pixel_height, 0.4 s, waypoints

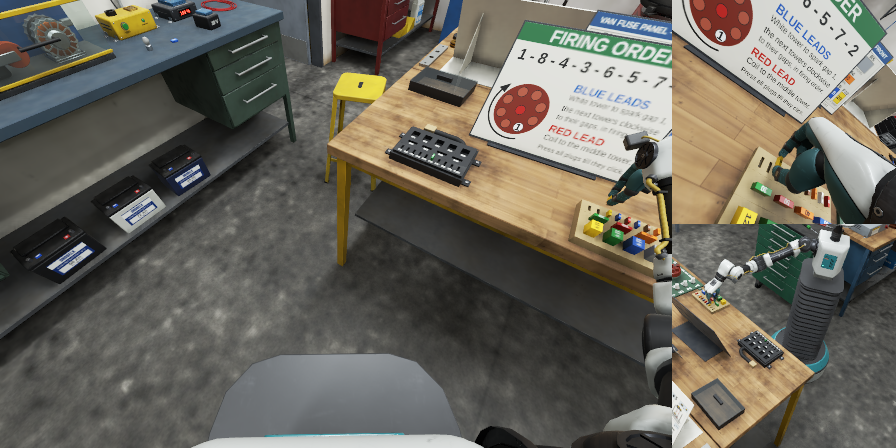R 646 455 407, 0 100 0, 58 0 81, 6, tips 15 32 124, 15 61 125, 6 45 63, -10 41 56, -22 42 51. Base. Camera 531, 0 81 59, 100 0 0

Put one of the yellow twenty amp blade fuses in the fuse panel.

R581179096500500500494t502512496i502487495m500500500r500502499l500500500
